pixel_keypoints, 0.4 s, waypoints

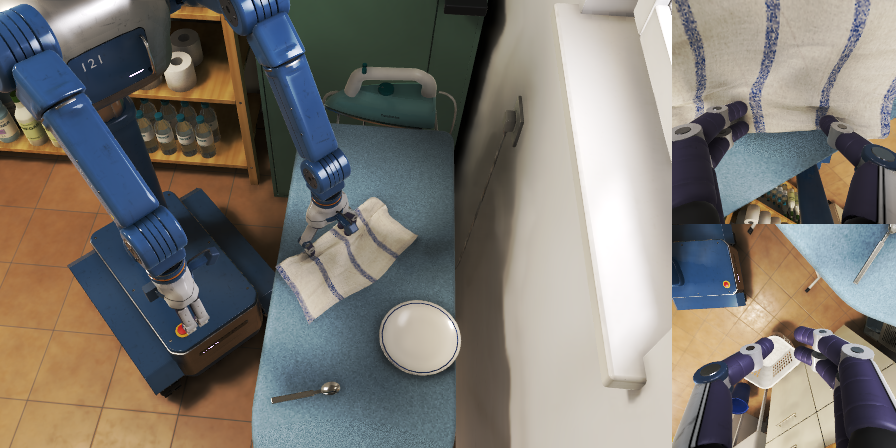R -257 151 1109, 0 57 82, 63 64 -44, 20, tips 0 -19 145, 12 18 146, -12 18 147. L -17 31 1375, 1 56 83, -77 53 -35, 74, tips 0 46 145, 12 -45 146, -12 -45 147. Camera 2063, 0 -57 -82

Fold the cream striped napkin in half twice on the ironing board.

R335579499343617500357644498t500499500i500499500m500500500 L490477511473545509509507511t500500500i500500500m500500500
